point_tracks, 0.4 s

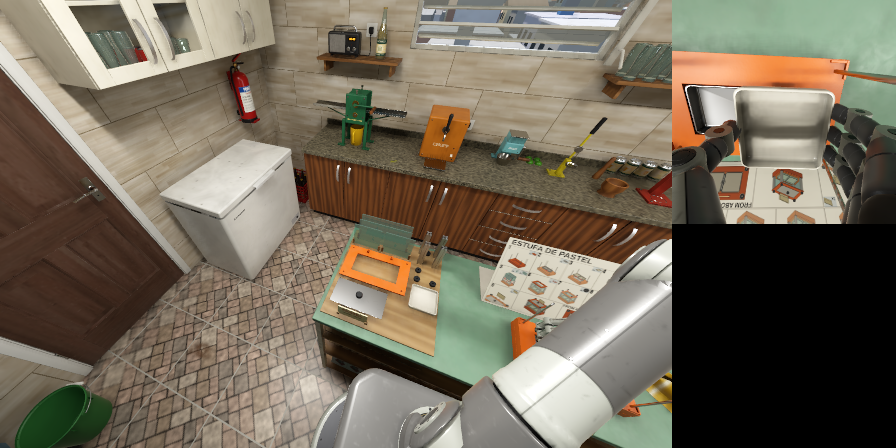R 753 403 738, 0 69 72, -91 -31 29, 106, tips 0 -66 176, 30 62 178, 0 63 178, -30 63 178. Base. Camera 934, 0 -70 -72
0: (594.3, 333.0, 0.651)
1: (587.2, 354.5, 0.720)
2: (541.3, 336.6, 0.756)
3: (0.000, -0.066, 0.176)
4: (0.030, 0.062, 0.178)
5: (0.000, 0.063, 0.178)
6: (-0.030, 0.063, 0.178)
base: (0.000, 0.000, 0.000)

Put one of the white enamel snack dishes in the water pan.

0: (585.6, 336.0, 0.673)
1: (577.1, 355.6, 0.743)
2: (538.0, 340.0, 0.776)
3: (0.000, -0.037, 0.175)
4: (0.030, 0.045, 0.178)
5: (0.000, 0.046, 0.178)
6: (-0.030, 0.048, 0.178)
